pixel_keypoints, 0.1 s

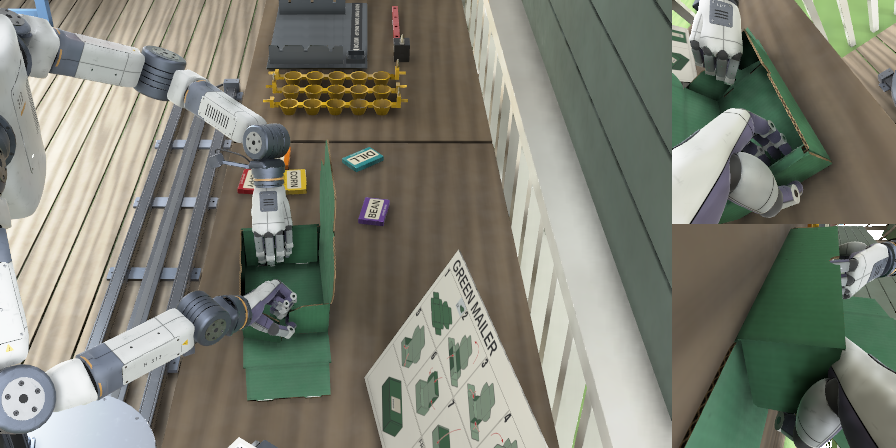R -72 183 1624, 79 46 40, 2 -67 74, 0, tips 12 35 107, 20 48 106, 7 45 62, -11 43 56, -22 42 51. L -143 52 1796, 0 72 70, -8 -70 71, 33, tips 15 -24 124, 20 -71 125, 4 -74 125, -13 -70 122, -28 -72 109. Base. Camera 1135, -1 -81 -59

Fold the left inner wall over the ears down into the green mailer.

R406613503461659502462647502t504512494i502490494m500500500r500500500l501500501 L426468506430526502430548503t500496499i500505499m500504500r500502500l500503500 B500500500
